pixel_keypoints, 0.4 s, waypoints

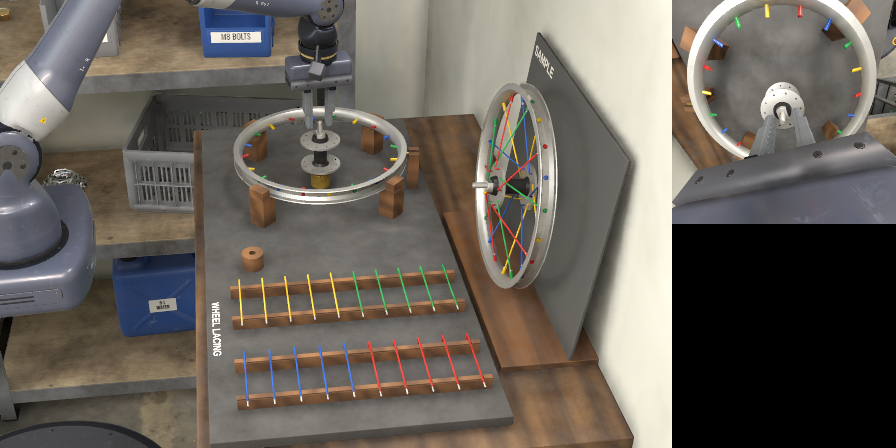R -31 -188 1844, -1 82 57, -96 15 -22, 26. Base. Camera 1036, 0 -83 -56

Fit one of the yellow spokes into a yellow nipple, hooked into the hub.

R466270452480359455454365456 B500500500
